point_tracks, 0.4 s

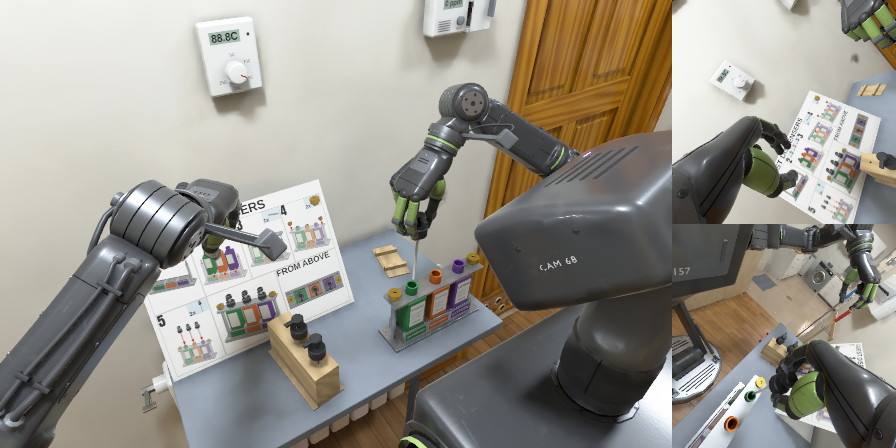R 149 5 744, 4 82 57, -78 38 -50, 24, tips 15 27 124, 24 67 125, 6 67 125, -11 43 56, -22 42 51. L -168 21 601, -18 53 83, -14 82 -55, 31, tips 15 -24 124, 24 -70 125, 6 -70 125, -10 -40 66, -21 -39 60. Base. Camera 1625, -4 -82 -58
0: (423.5, 165.7, 0.676)
1: (426.0, 221.3, 0.755)
2: (409.3, 230.7, 0.733)
3: (0.015, 0.027, 0.124)
4: (0.024, 0.067, 0.125)
5: (0.006, 0.067, 0.125)
6: (-0.011, 0.043, 0.056)
7: (-0.022, 0.042, 0.051)
10: (214.5, 187.7, 0.501)
11: (213.9, 252.3, 0.586)
12: (224.4, 222.7, 0.615)
13: (0.015, -0.024, 0.124)
14: (0.024, -0.070, 0.125)
15: (0.006, -0.070, 0.125)
16: (-0.010, -0.040, 0.066)
17: (-0.021, -0.039, 0.060)
base: (0.000, 0.000, 0.000)

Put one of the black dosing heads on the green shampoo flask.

0: (419.9, 185.0, 0.698)
1: (419.7, 237.8, 0.775)
2: (410.5, 245.2, 0.759)
3: (0.018, 0.046, 0.119)
4: (0.023, 0.057, 0.122)
5: (0.006, 0.057, 0.122)
6: (-0.011, 0.044, 0.055)
7: (-0.021, 0.042, 0.051)
10: (214.5, 187.7, 0.501)
11: (213.9, 252.5, 0.586)
12: (224.5, 222.6, 0.615)
14: (0.023, -0.070, 0.125)
15: (0.006, -0.069, 0.125)
17: (-0.021, -0.040, 0.059)
